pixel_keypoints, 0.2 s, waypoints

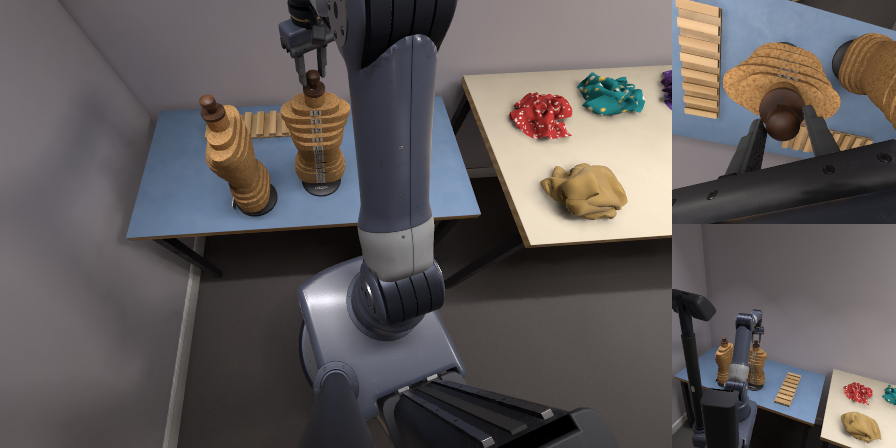R -56 -353 650, 0 42 91, -83 51 -24, 42. Base. Camera 876, 0 -42 -91

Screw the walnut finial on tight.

R471194500487269502463285498 B500500500
